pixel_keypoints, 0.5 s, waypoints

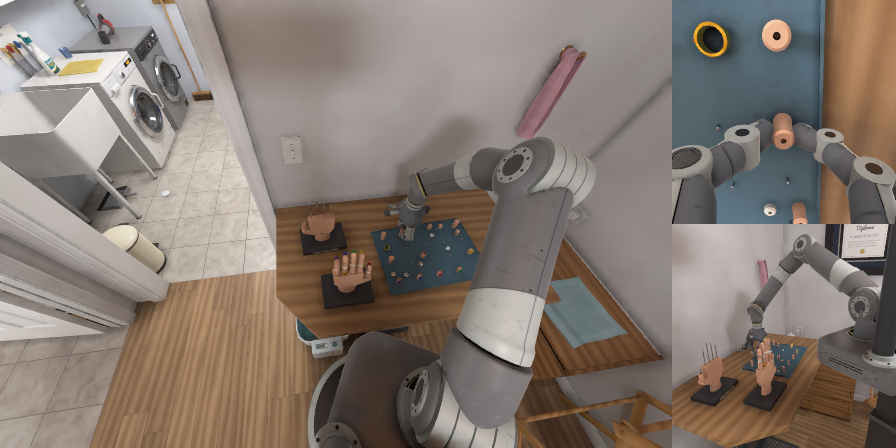R 275 27 1012, 0 55 83, -7 -83 55, 12, tips 0 -20 175, 30 122 159, 0 16 177, -30 118 163. Base. Head 20 54. Camera 879, 0 -59 -81

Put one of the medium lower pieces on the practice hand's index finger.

R574475472566505478565500472t500519492i500487510m500472486r500491506 B500500500
